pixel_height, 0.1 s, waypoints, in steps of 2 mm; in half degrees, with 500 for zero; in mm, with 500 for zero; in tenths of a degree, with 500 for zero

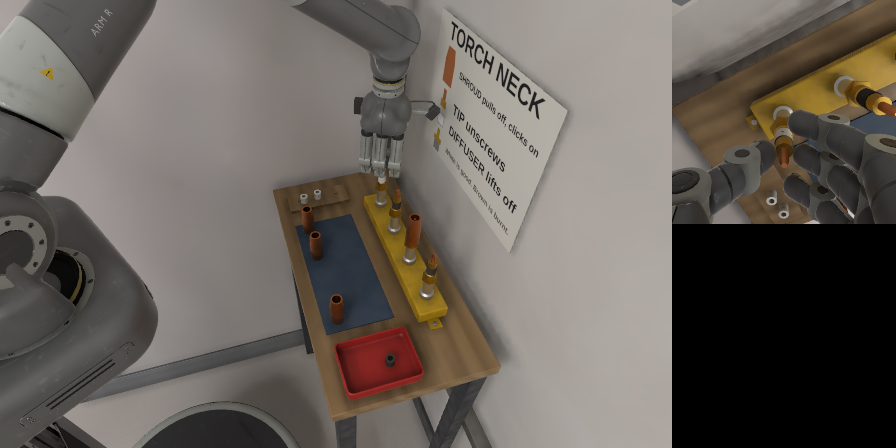R 84 598 743, -1 100 -1, -24 -1 -97, 13, tips 0 -19 176, 30 12 176, 0 18 178, -30 11 176. Base. Camera 1611, -2 73 69, 100 3 0

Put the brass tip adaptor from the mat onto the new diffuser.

R382163507500442500515t500490499i500509501m500505500r500510501 B501500500
